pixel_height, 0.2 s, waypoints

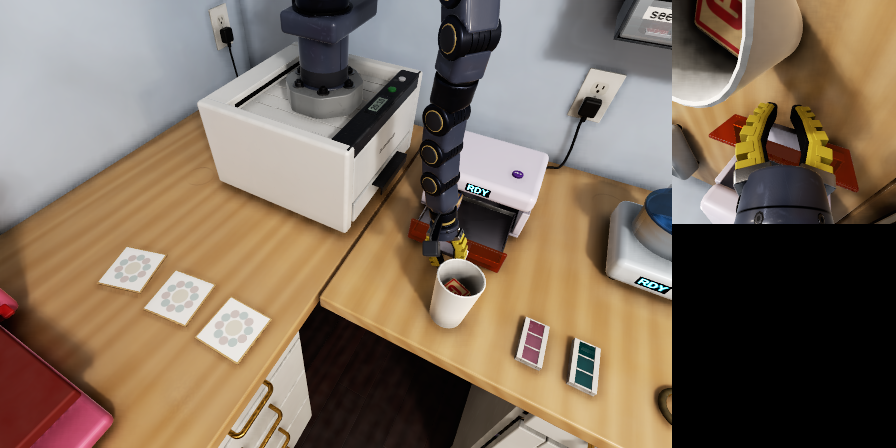R 209 556 426, 23 95 -23, -84 31 45, 18. Camera 605, 0 73 68, 100 0 0

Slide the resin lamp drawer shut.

R448252047502499499498
